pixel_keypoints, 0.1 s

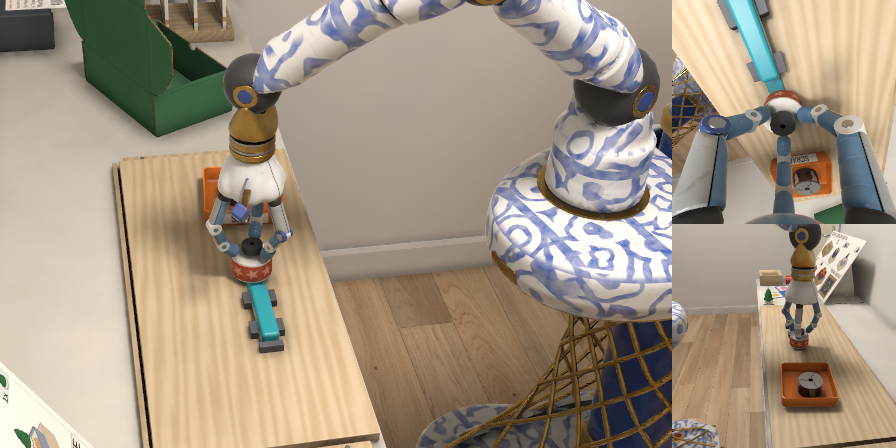R -117 26 1545, -5 80 60, -81 -39 45, 37, tips 0 -26 146, 23 13 146, -23 13 147. Base. Camera 1019, 5 -80 -59

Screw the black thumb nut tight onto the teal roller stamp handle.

R416418500437528507393523492t500500500i501501500m500499500 B500500500
